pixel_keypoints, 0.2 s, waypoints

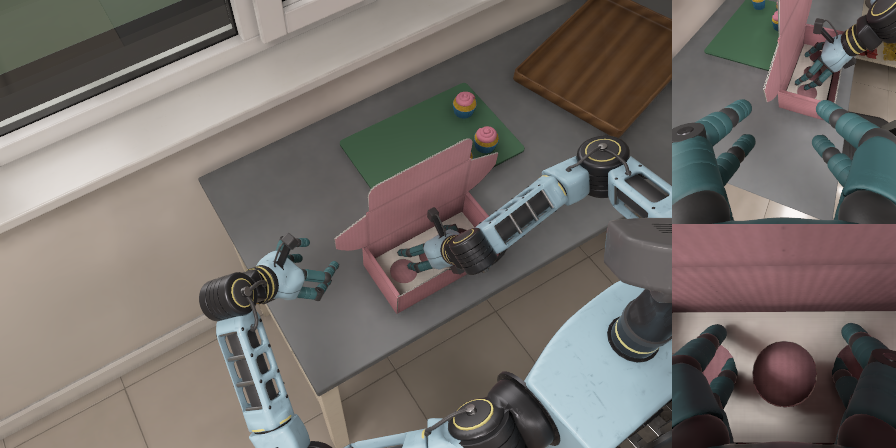R 202 53 1378, -23 1 97, 87 -45 21, 100, tips 19 -58 131, 19 58 131, -19 51 133, -19 -50 134. L -39 70 1140, 57 -19 80, 73 56 -39, 55, tips 19 36 131, 19 -36 131, -19 -36 131, -19 36 131. Base. Camera 2031, -6 -51 -86

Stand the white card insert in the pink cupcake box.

R613537501567553501613516501t500499500i500501500m500502499r500497499 L435582500t500500500i500500500m500500500r500501500 B500500500
